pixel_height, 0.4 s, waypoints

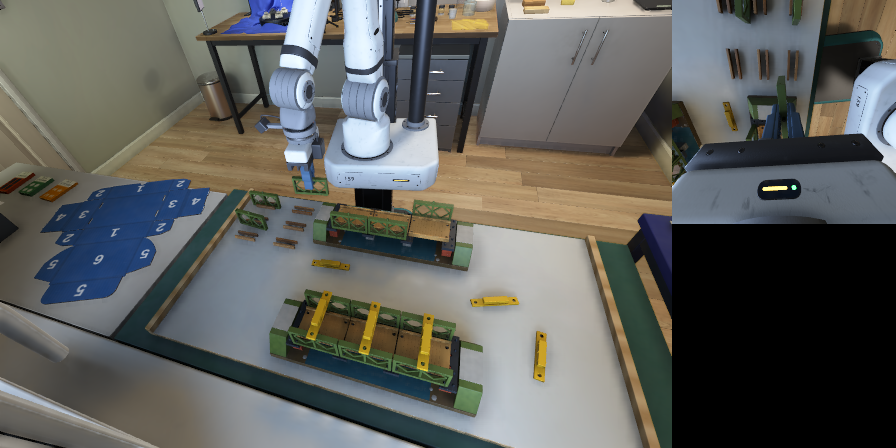R -109 463 597, -1 100 0, 19 0 98, 9. Camera 599, -7 72 70, 100 10 0

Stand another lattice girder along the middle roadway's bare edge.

R371183147500511499491
